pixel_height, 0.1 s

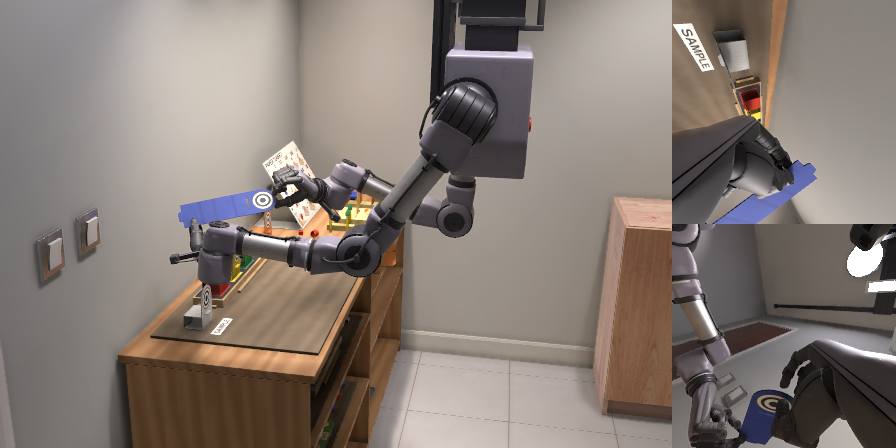R -159 534 1872, -85 25 -45, 1 -87 -49, 5, tips 16 32 108, 22 61 109, 5 44 74, -11 40 67, -27 37 60. L -336 582 1801, -30 -59 75, 6 -80 -60, 0, tips 14 -43 124, 21 -54 125, 5 -53 125, -12 -43 56, -28 -40 51. Base. Camera 853, 0 31 95, 100 0 0

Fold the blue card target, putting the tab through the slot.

R266198316500500500495t500504500i500495500m500500500r500500500l500500500 L193223271500500500501t505469483i499517492m500516491r500500500l500501500 B500500500
